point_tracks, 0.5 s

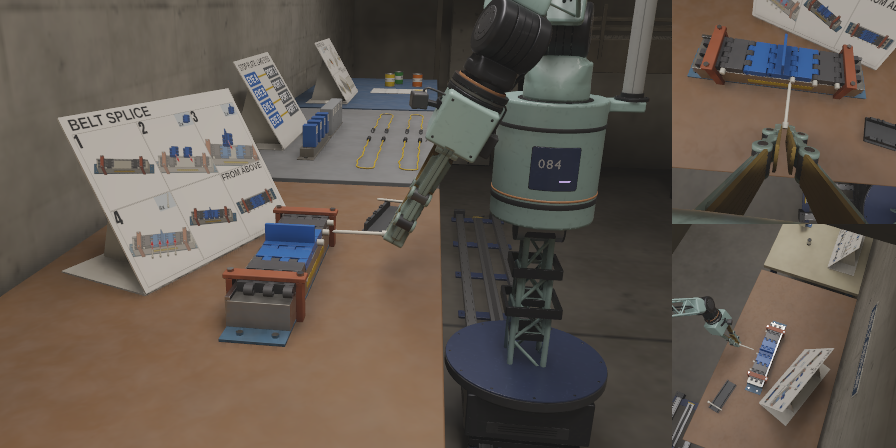R 102 9 1044, -43 82 39, 18 -34 92, 9. Base. Camera 433, 0 -95 -32
0: (434.2, 165.8, 0.998)
1: (397.2, 232.0, 1.031)
2: (398.7, 225.8, 1.057)
base: (0.000, 0.000, 0.000)

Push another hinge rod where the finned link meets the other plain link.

0: (421.6, 186.9, 0.974)
1: (383.5, 253.4, 1.007)
2: (384.4, 248.8, 1.025)
